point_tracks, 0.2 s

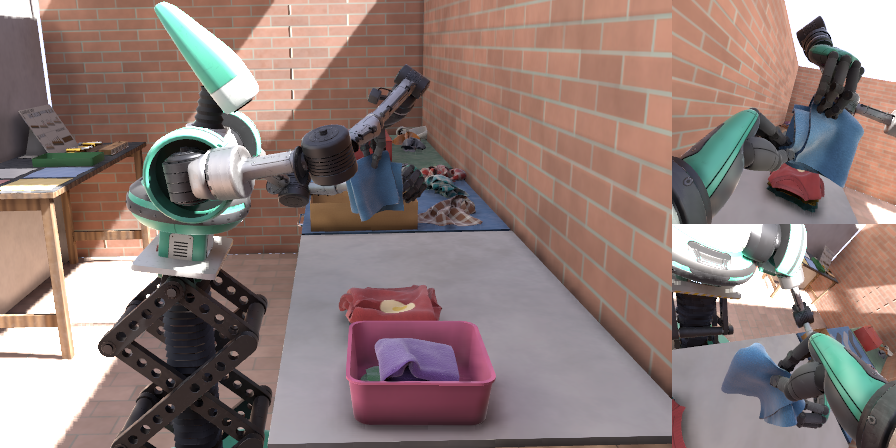R 88 -150 1598, 0 96 29, -68 -21 70, 2, tips 21 34 125, 21 52 126, 8 50 126, -13 47 122, -27 49 109. L 148 -85 1668, -47 53 -71, -59 41 70, 0, tips 17 -40 125, 22 -51 126, 5 -48 125, -12 -47 121, -28 -48 109. Base. Camera 600, -2 -96 -27
0: (372.2, 110.5, 1.563)
1: (374.6, 161.3, 1.590)
2: (368.2, 159.9, 1.605)
3: (0.021, 0.034, 0.125)
4: (0.021, 0.052, 0.126)
5: (0.008, 0.050, 0.126)
6: (-0.013, 0.047, 0.122)
7: (-0.027, 0.049, 0.109)
10: (412.3, 167.0, 1.753)
11: (391.1, 191.1, 1.675)
12: (396.3, 187.6, 1.661)
13: (0.017, -0.040, 0.125)
14: (0.022, -0.051, 0.126)
15: (0.005, -0.048, 0.125)
16: (-0.012, -0.047, 0.121)
17: (-0.028, -0.048, 0.109)
base: (0.000, 0.000, 0.000)

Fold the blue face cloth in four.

0: (372.4, 108.9, 1.562)
1: (374.5, 159.7, 1.590)
2: (368.5, 158.5, 1.604)
3: (0.021, 0.073, 0.105)
4: (0.019, 0.029, 0.115)
5: (0.005, 0.038, 0.119)
6: (-0.013, 0.047, 0.121)
7: (-0.027, 0.048, 0.109)
10: (410.3, 164.8, 1.756)
11: (391.6, 189.1, 1.675)
12: (396.5, 184.8, 1.661)
13: (0.020, -0.080, 0.103)
14: (0.018, -0.027, 0.114)
15: (0.005, -0.039, 0.119)
16: (-0.012, -0.048, 0.122)
17: (-0.027, -0.049, 0.109)
